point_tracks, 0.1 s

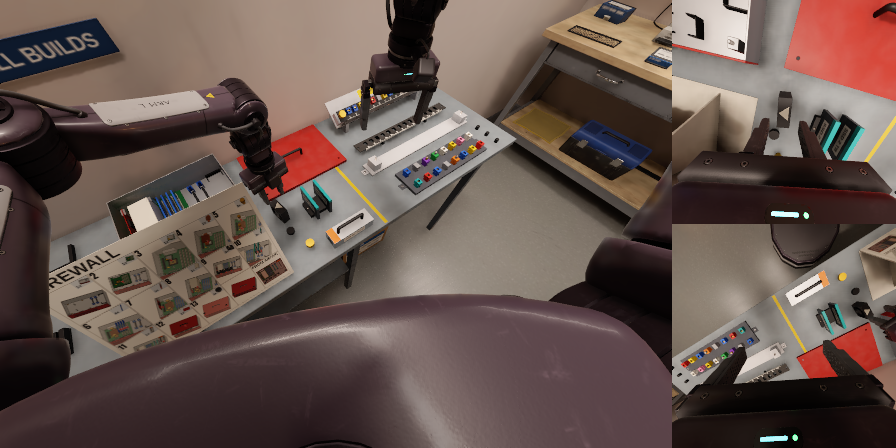R 119 -225 499, 0 49 87, -99 15 -8, 110. L -183 -84 673, -1 49 87, 70 -62 35, 41. Base. Camera 666, 0 -49 -87
0: (405.0, 56.9, 0.394)
1: (419.0, 115.6, 0.504)
2: (360.9, 122.2, 0.493)
10: (261.1, 165.0, 0.568)
11: (280.6, 188.1, 0.684)
12: (263.8, 200.2, 0.662)
base: (0.000, 0.000, 0.000)

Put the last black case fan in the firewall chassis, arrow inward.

0: (404.7, 56.9, 0.394)
1: (418.9, 115.6, 0.504)
2: (360.7, 122.2, 0.494)
10: (263.5, 171.1, 0.587)
11: (282.0, 192.7, 0.702)
12: (265.8, 204.5, 0.681)
